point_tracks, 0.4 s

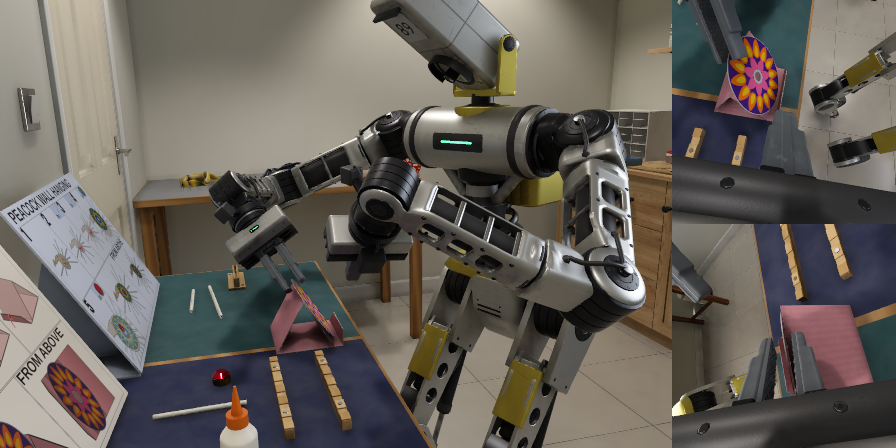R -73 94 905, 56 73 -39, -80 60 -4, 17. L 26 71 823, -18 54 82, 98 0 21, 0. Base. Camera 399, -4 -97 -23
0: (254.3, 226.6, 0.952)
1: (299.9, 272.8, 0.905)
2: (281.9, 286.3, 0.904)
10: (370.5, 228.0, 0.724)
11: (358.7, 270.1, 0.825)
12: (345.8, 270.4, 0.820)
base: (0.000, 0.000, 0.000)

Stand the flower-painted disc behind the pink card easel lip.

0: (245.0, 211.6, 0.943)
1: (291.1, 258.3, 0.899)
2: (269.5, 273.4, 0.897)
10: (378.1, 221.1, 0.722)
11: (372.4, 264.0, 0.825)
12: (345.3, 264.4, 0.817)
